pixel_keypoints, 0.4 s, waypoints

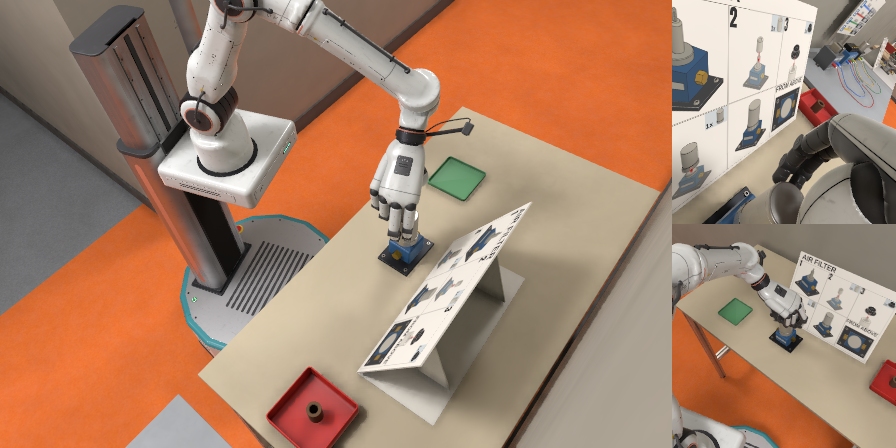R 165 -9 1201, 7 59 80, -34 77 -54, 58, tips 21 27 177, 33 106 178, 9 105 178, -14 57 94, -31 56 85. Base. Camera 1103, -9 -60 -80

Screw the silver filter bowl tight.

R571442501562476500576508501t500503500i500497500m500497500l500500500 B500500500
